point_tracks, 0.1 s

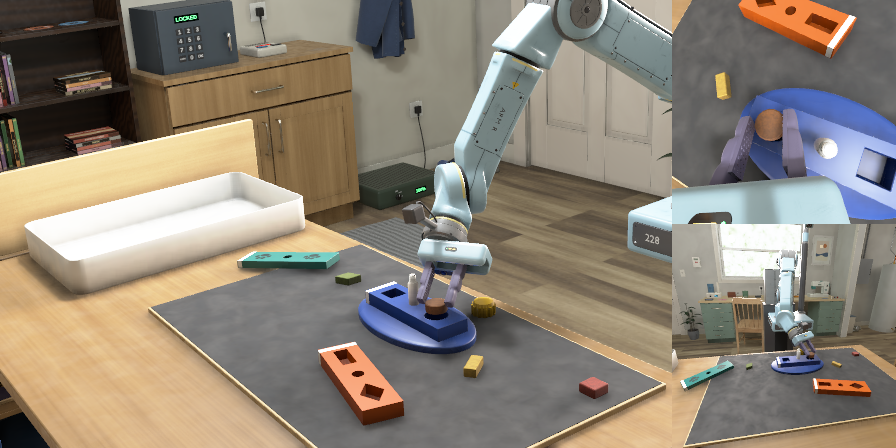R 135 105 1388, -32 83 -45, -88 -8 46, 32. Camera 1437, -8 -94 -33
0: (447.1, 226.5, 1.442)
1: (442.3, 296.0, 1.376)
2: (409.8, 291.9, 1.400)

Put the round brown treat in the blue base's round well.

0: (446.7, 228.2, 1.444)
1: (441.0, 297.6, 1.378)
2: (410.4, 293.6, 1.401)
